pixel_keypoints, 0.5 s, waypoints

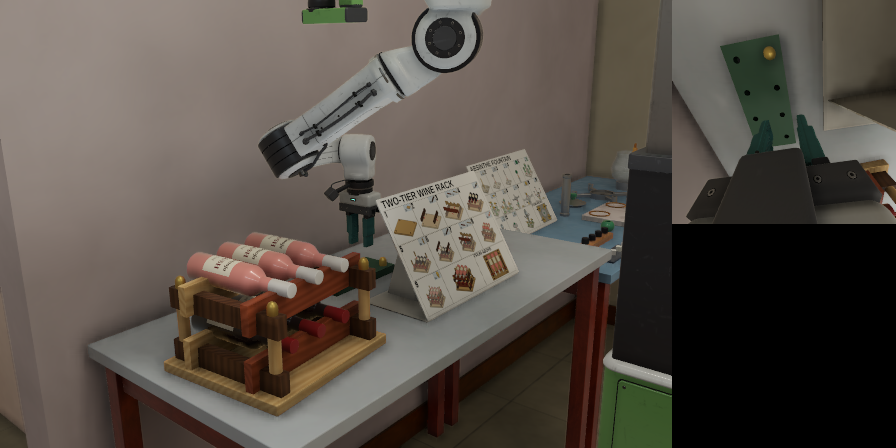R 62 39 1700, 3 96 27, 75 16 -64, 37. Base. Camera 619, -3 -96 -27

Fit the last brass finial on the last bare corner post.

R545471549537534548554541549 B500500500
